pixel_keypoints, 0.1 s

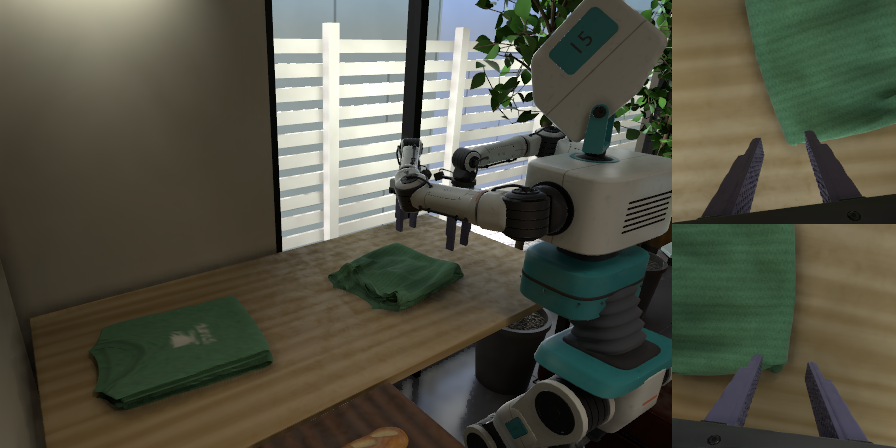R 366 59 1401, 0 93 37, 81 -21 55, 52. L 233 5 1540, -1 93 36, -81 20 -55, 50. Base. Camera 658, 0 -93 -36

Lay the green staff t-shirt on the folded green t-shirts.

R621479506611539506624530504 L571457502561512501576505502 B500500500
